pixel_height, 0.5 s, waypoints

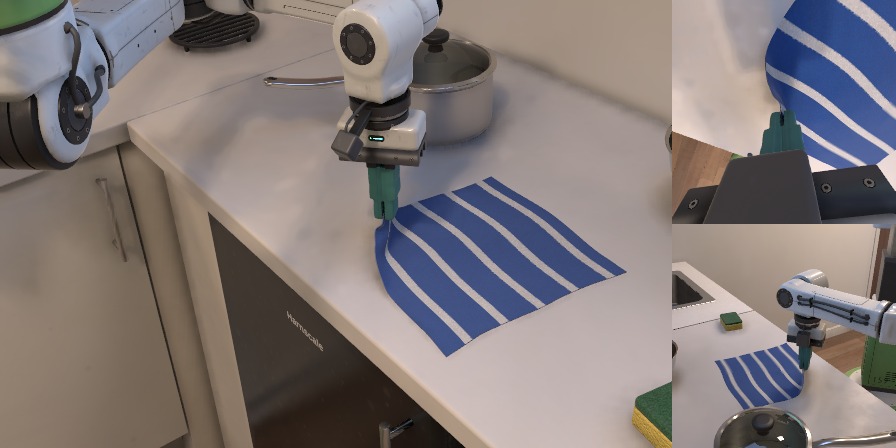R 17 587 880, 0 100 0, 96 0 -28, 2. Camera 644, -4 57 82, 100 8 0

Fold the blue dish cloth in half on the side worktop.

R436198068500513500499
